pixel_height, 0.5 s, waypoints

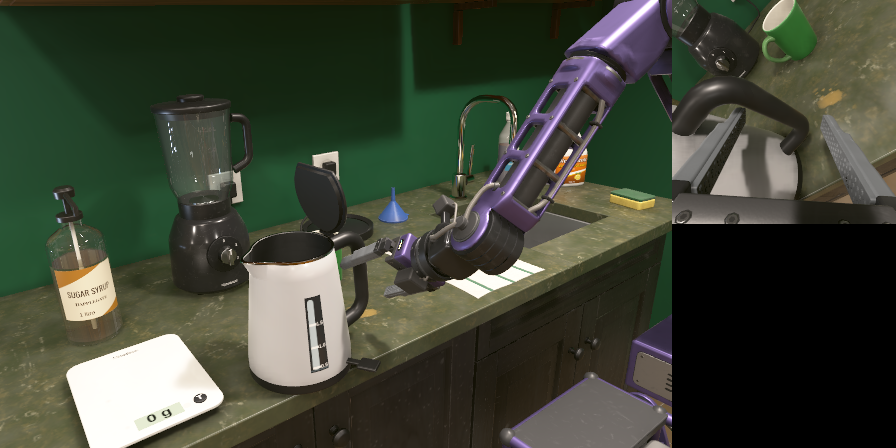R 38 357 733, -54 50 67, 75 65 12, 80. Camera 470, -1 34 94, 100 4 0

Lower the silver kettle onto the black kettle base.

R350282085501500501500
